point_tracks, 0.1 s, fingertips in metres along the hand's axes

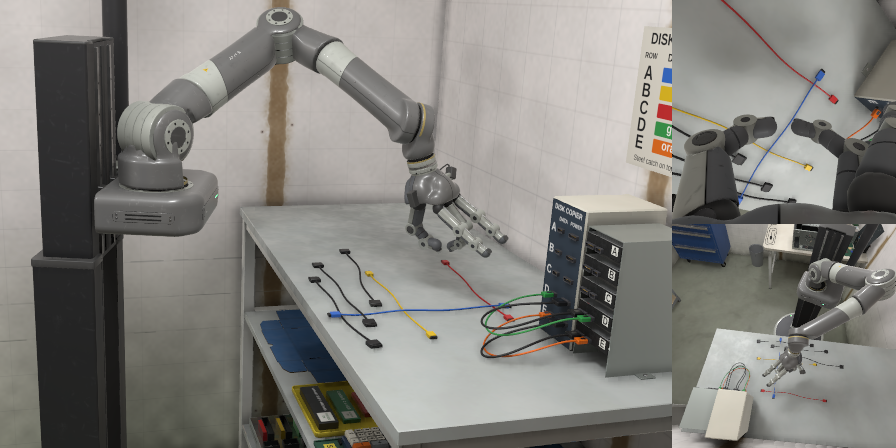R 229 52 1768, 28 92 28, 72 -1 -70, 17, tips 0 -21 158, 30 125 157, 0 19 160, -30 122 159. Base. Camera 613, 5 -97 -26
0: (429.8, 194.9, 1.735)
1: (437.0, 247.9, 1.781)
2: (451.2, 248.1, 1.755)
3 thumb: (0.000, -0.021, 0.158)
4 index: (0.030, 0.125, 0.157)
5 middle: (0.000, 0.019, 0.160)
6 ring: (-0.030, 0.122, 0.159)
base: (0.000, 0.000, 0.000)

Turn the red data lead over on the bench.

0: (436.9, 189.7, 1.794)
1: (436.9, 243.7, 1.830)
2: (452.3, 243.7, 1.809)
6 ring: (-0.030, 0.126, 0.155)
base: (0.000, 0.000, 0.001)
